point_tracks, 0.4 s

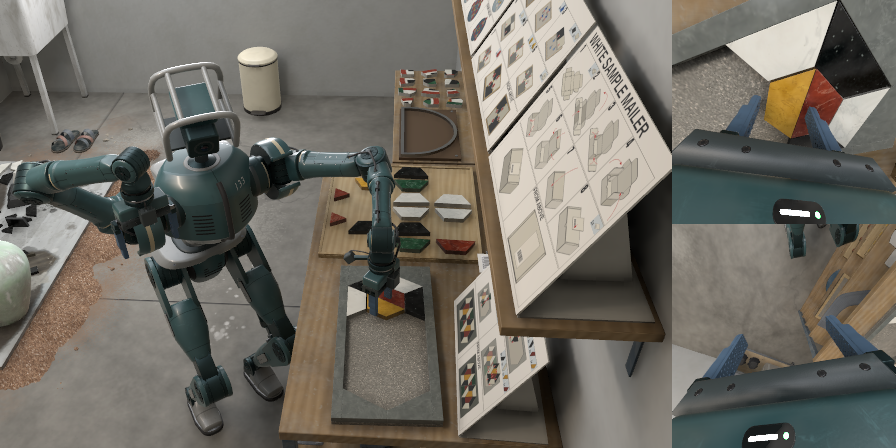R -421 41 1544, 3 79 61, 82 -37 44, 110. L 117 204 1769, 3 79 61, 55 -53 65, 63. Base. Camera 2130, -3 -79 -61
0: (138.5, 198.3, 1.470)
1: (121.9, 252.3, 1.515)
2: (175.7, 230.5, 1.572)
10: (380.5, 266.6, 1.696)
11: (388.0, 291.8, 1.796)
12: (371.8, 311.1, 1.742)
base: (0.000, 0.000, 0.000)

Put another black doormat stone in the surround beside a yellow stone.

0: (138.5, 198.3, 1.470)
1: (121.8, 252.3, 1.515)
2: (175.7, 230.5, 1.572)
10: (382.3, 251.8, 1.700)
11: (389.4, 277.7, 1.801)
12: (373.8, 296.7, 1.746)
